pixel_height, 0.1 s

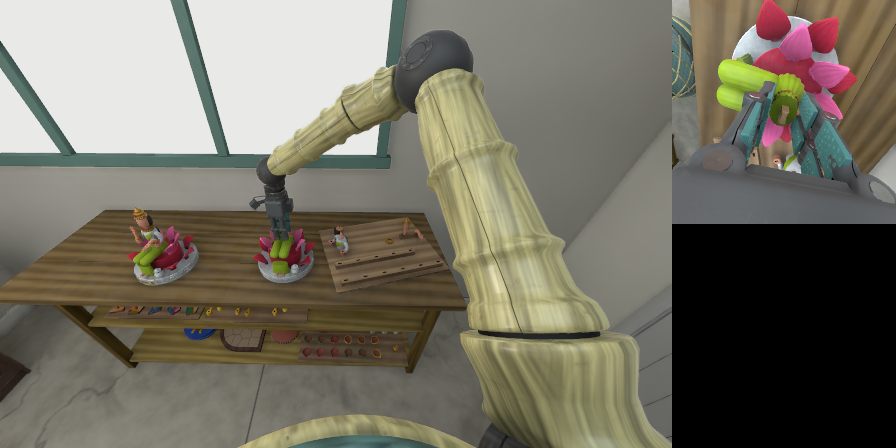R -190 547 661, 0 100 0, 6 0 100, 30. Base. Head -19 38. Camera 703, 0 61 79, 100 0 0

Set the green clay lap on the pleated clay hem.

R281230156500500500489
